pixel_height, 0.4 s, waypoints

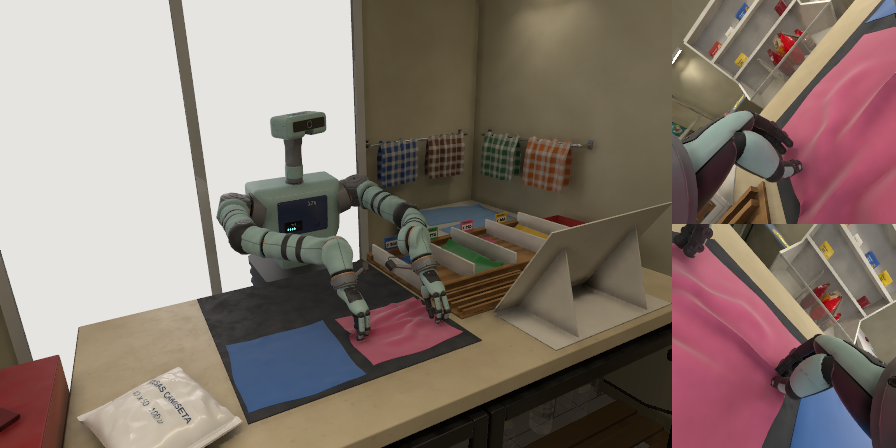R 29 582 944, 0 100 -2, 38 -2 -92, 0, tips 13 35 103, 17 47 104, 3 47 104. L 219 576 999, 6 99 -13, -37 14 92, 20, tips 13 -23 104, 18 -55 105, 3 -56 105. Base. Camera 589, -2 31 95, 100 5 0

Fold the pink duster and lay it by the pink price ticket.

R359333007t502513494i500492497m500496499 L434317009500500500501t500500500i500500500m500500500 B500500500
